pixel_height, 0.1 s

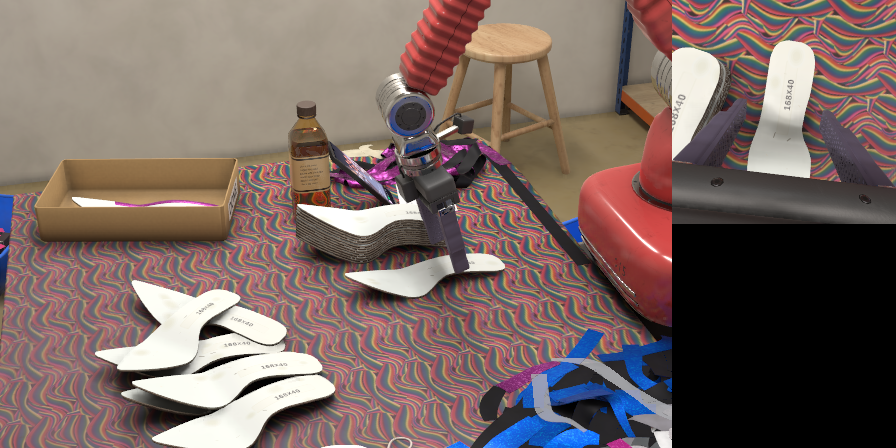R 148 918 1545, 25 96 9, 32 1 -95, 86. Camera 966, -2 49 87, 100 3 0

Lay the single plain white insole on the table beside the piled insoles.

R447260025499501501500
